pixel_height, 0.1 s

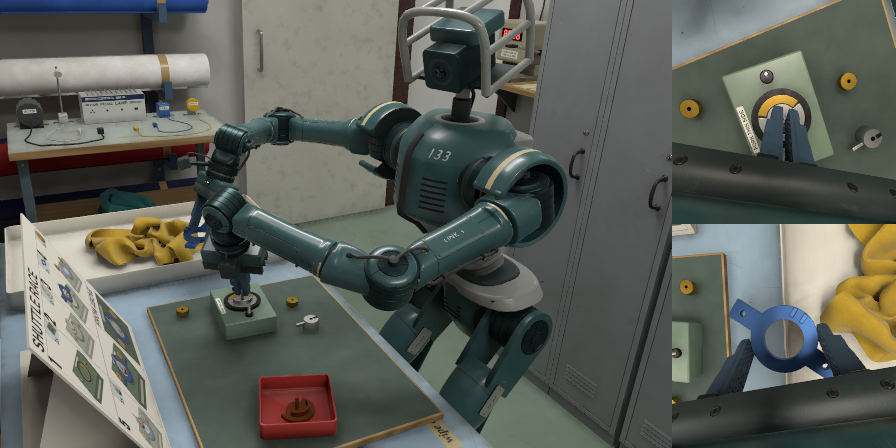R -279 547 1234, -31 92 -25, -60 2 80, 71. L -163 579 1037, 6 93 37, 99 0 -16, 5. Base. Camera 659, 1 39 92, 100 -3 0

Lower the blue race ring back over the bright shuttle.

R201229112500500500490 L241287080500500500517
